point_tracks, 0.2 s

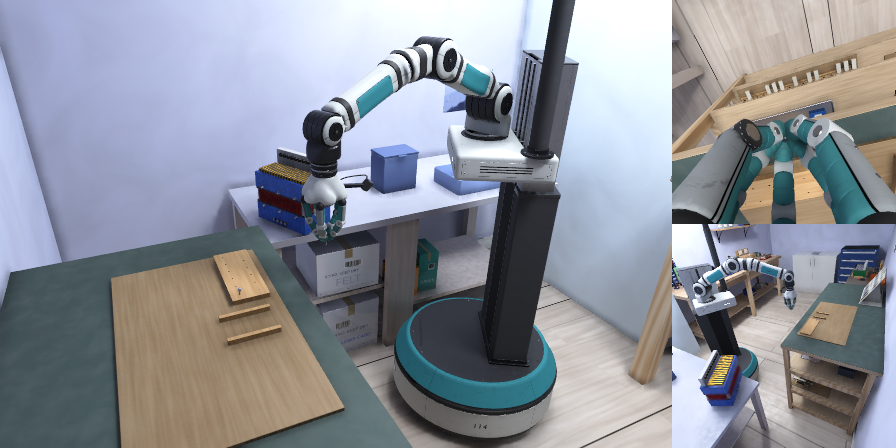R -26 22 1187, 1 90 44, -73 30 -61, 2, tips 0 -9 148, 10 -3 147, 6 8 147, -5 7 149, -8 -3 148. Base. Camera 1510, -1 -90 -44
0: (323.3, 184.8, 1.134)
1: (327.7, 230.9, 1.194)
2: (320.5, 233.9, 1.180)
3: (0.000, -0.009, 0.148)
4: (0.010, -0.003, 0.147)
5: (0.006, 0.008, 0.147)
6: (-0.005, 0.007, 0.149)
7: (-0.008, -0.003, 0.148)
base: (0.000, 0.000, 0.000)

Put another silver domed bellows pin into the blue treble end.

0: (323.5, 184.9, 1.134)
1: (327.5, 231.1, 1.193)
2: (321.2, 233.7, 1.180)
3: (0.000, 0.004, 0.140)
4: (-0.006, 0.003, 0.137)
5: (-0.005, -0.007, 0.136)
6: (0.006, -0.010, 0.137)
7: (0.010, 0.002, 0.135)
base: (-0.040, -0.022, 0.001)
